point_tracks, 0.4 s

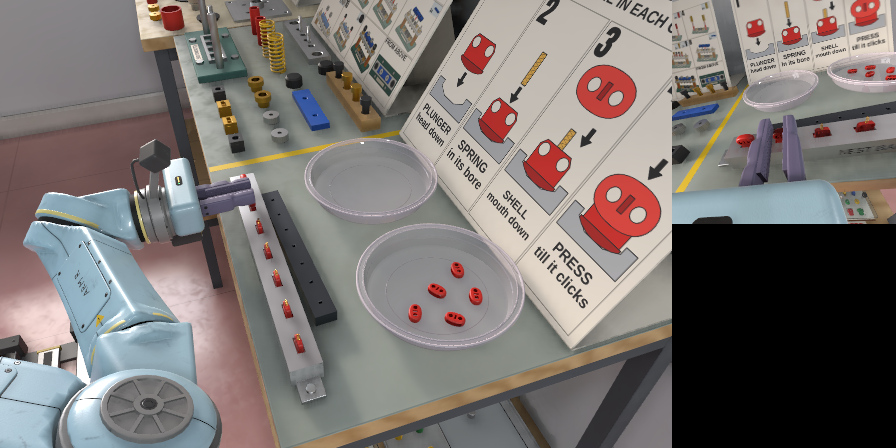R -111 -35 643, 95 -23 23, 32 62 -72, 13. Base. Camera 445, -2 -75 -66
0: (139.9, 216.7, 0.615)
1: (239.9, 186.3, 0.655)
2: (245.3, 202.2, 0.631)
base: (0.000, 0.000, 0.000)

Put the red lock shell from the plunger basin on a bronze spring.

0: (140.5, 218.7, 0.616)
1: (240.0, 187.9, 0.656)
2: (245.6, 203.8, 0.633)
